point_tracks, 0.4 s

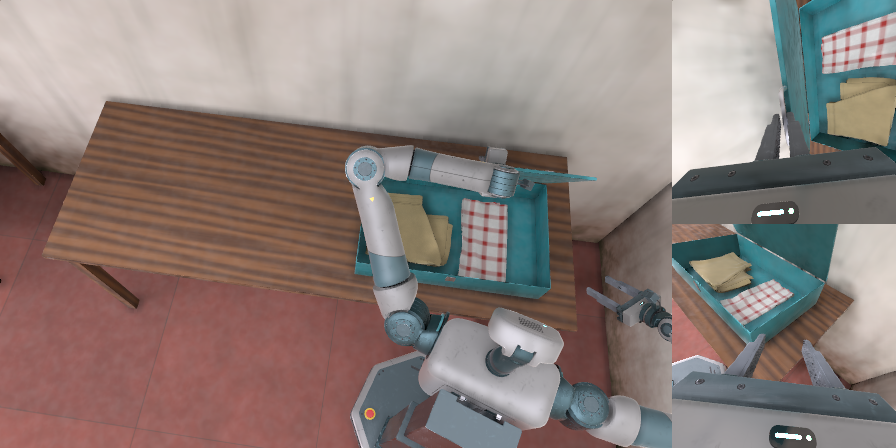R 862 203 1662, -40 -36 84, 87 -45 22, 69. L 435 -182 1507, 9 -29 95, -11 95 30, 13. Base. Camera 2601, 1 -42 -91
0: (631.8, 303.2, 1.560)
1: (588.8, 291.7, 1.652)
2: (609.3, 278.7, 1.671)
10: (489.9, 169.6, 1.393)
11: (480.7, 167.2, 1.512)
12: (483.0, 156.2, 1.502)
base: (0.000, 0.000, 0.000)

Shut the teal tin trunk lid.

10: (492.3, 162.0, 1.403)
11: (483.0, 160.0, 1.522)
12: (485.2, 149.2, 1.512)
base: (-0.022, -0.002, 0.000)
